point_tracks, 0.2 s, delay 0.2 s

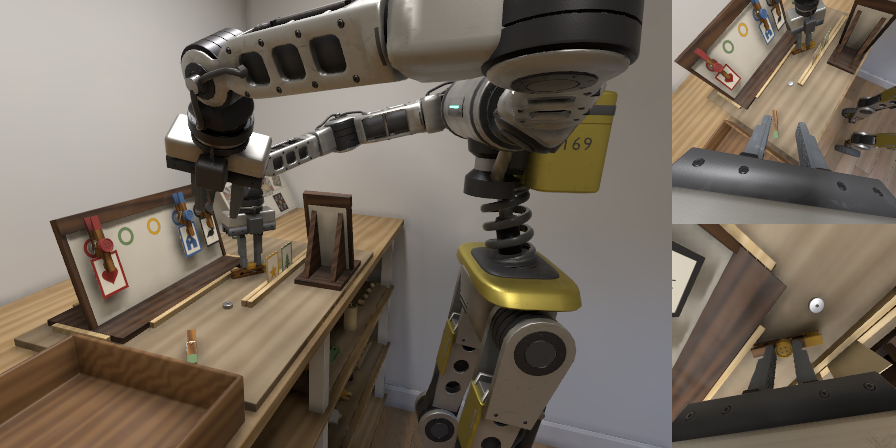R -199 85 979, -2 96 28, 84 -13 53, 23. L -159 -27 567, -24 60 77, 97 23 13, 35. Base. Camera 406, 2 -96 -27
0: (247.7, 209.8, 0.945)
1: (240.7, 261.3, 0.967)
2: (258.3, 258.0, 0.990)
10: (219.7, 136.1, 0.475)
11: (237.2, 207.7, 0.571)
12: (196.8, 198.3, 0.564)
base: (0.000, 0.000, 0.000)

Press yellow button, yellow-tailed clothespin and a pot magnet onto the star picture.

0: (247.8, 204.8, 0.942)
1: (245.6, 255.8, 0.970)
2: (253.7, 254.3, 0.980)
10: (219.8, 135.0, 0.475)
11: (237.2, 206.8, 0.570)
12: (196.8, 197.3, 0.563)
